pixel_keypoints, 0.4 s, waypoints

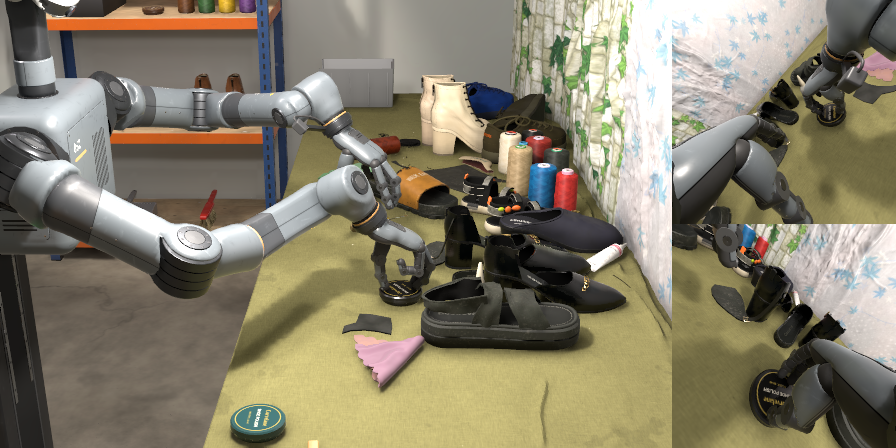R 119 104 1792, 2 93 37, 98 -9 16, 42, tips 16 17 124, 26 75 125, 6 76 125, -13 40 67. L 54 -53 1914, 1 93 37, -92 -14 37, 96, tips 17 13 122, 29 -106 123, 6 -107 125, -13 -40 66. Camera 1538, -2 -93 -37

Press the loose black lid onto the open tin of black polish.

R563487497544579496581576496t501501500i500502500m500503500r500500501 L528372501501454501556465501t500500500i500501500m500500500r500500500
